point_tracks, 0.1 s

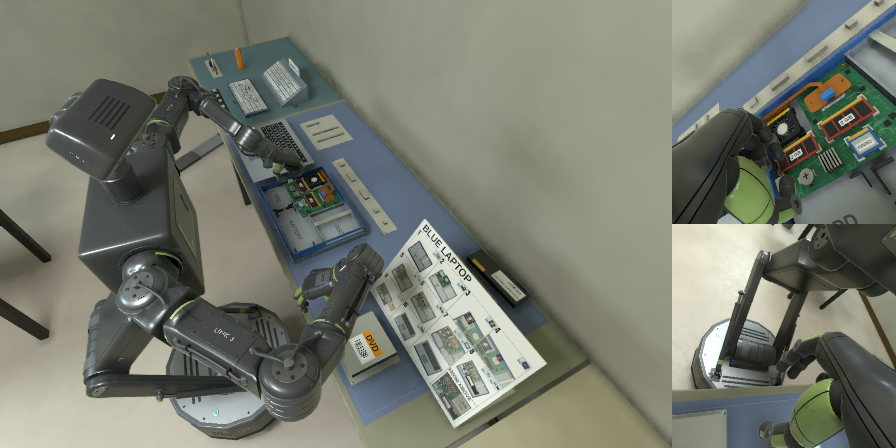R -41 209 919, 2 64 77, -99 -7 8, 56, tips 15 11 124, 24 82 126, 6 83 125, -10 40 66, -22 39 60. L -154 -153 1248, 1 64 77, -90 35 -28, 9, tips 17 -30 106, 18 -64 108, 6 -44 74, -10 -40 66, -21 -39 60. Base. Camera 1737, -2 -64 -77
0: (315.8, 281.4, 0.827)
1: (333.6, 307.4, 0.916)
2: (303.6, 304.7, 0.923)
3: (0.015, 0.011, 0.124)
4: (0.024, 0.082, 0.126)
5: (0.006, 0.083, 0.125)
6: (-0.010, 0.040, 0.066)
7: (-0.022, 0.039, 0.060)
10: (285.8, 150.2, 1.156)
11: (285.9, 179.4, 1.244)
12: (293.8, 176.8, 1.252)
13: (0.017, -0.030, 0.106)
14: (0.018, -0.064, 0.108)
15: (0.006, -0.044, 0.074)
16: (-0.010, -0.040, 0.066)
17: (-0.021, -0.039, 0.060)
base: (0.000, 0.000, 0.000)

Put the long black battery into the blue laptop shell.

0: (315.4, 281.2, 0.827)
1: (333.3, 307.2, 0.916)
2: (303.2, 304.5, 0.922)
4: (0.024, 0.083, 0.126)
5: (0.006, 0.083, 0.126)
6: (-0.010, 0.040, 0.065)
10: (285.6, 150.1, 1.156)
11: (285.8, 179.4, 1.244)
12: (293.5, 176.8, 1.252)
14: (0.017, -0.063, 0.108)
15: (0.006, -0.043, 0.074)
base: (0.002, -0.001, -0.002)
